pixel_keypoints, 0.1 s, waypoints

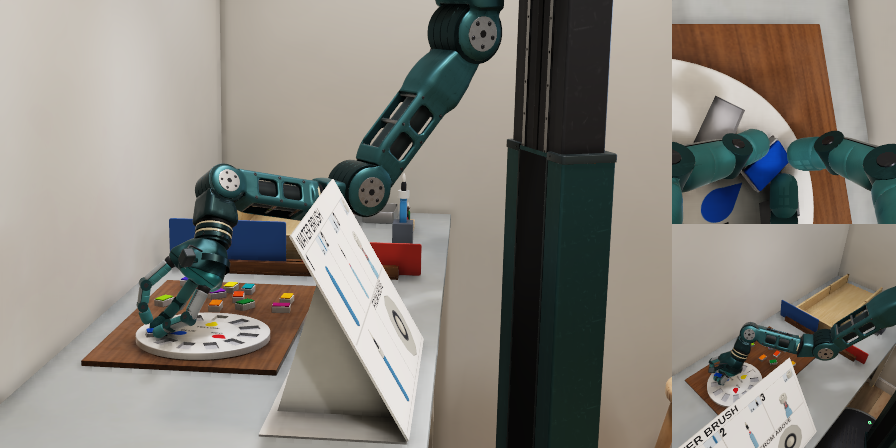R -288 155 1768, -62 79 -3, -62 -46 64, 19, tips 0 -20 152, 10 6 147, -18 10 151. Camera 567, 1 -98 -21

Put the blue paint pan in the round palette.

R365549499326649498311628500t500498501i500500500m501499500
